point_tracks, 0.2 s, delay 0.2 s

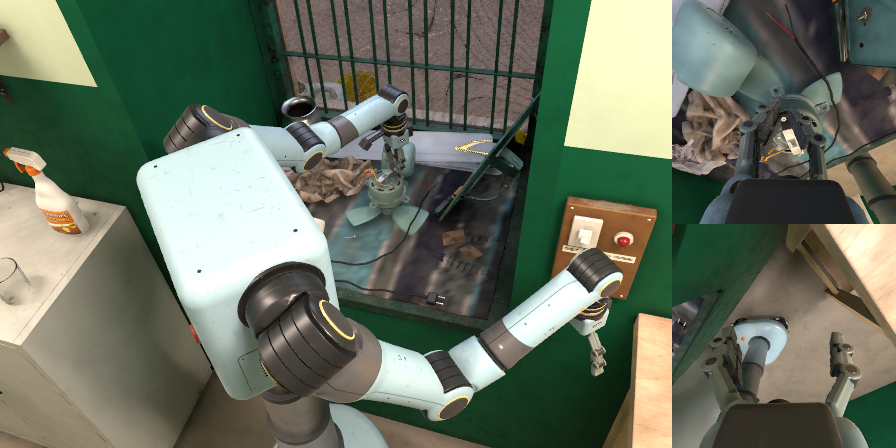R 456 235 1201, 12 67 73, 43 63 -65, 104. L 174 -161 1762, 13 67 73, 43 63 -65, 10. Camera 1342, -12 -67 -73
0: (582.7, 310.0, 1.113)
1: (551.3, 321.8, 1.242)
2: (594.6, 370.8, 1.161)
10: (394.0, 133.1, 1.673)
11: (399.3, 169.0, 1.752)
12: (394.1, 162.9, 1.771)

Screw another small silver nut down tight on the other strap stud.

0: (582.7, 310.1, 1.113)
1: (551.3, 321.8, 1.242)
2: (594.7, 370.9, 1.161)
10: (394.9, 134.3, 1.670)
11: (397.1, 170.8, 1.749)
12: (397.6, 163.8, 1.768)
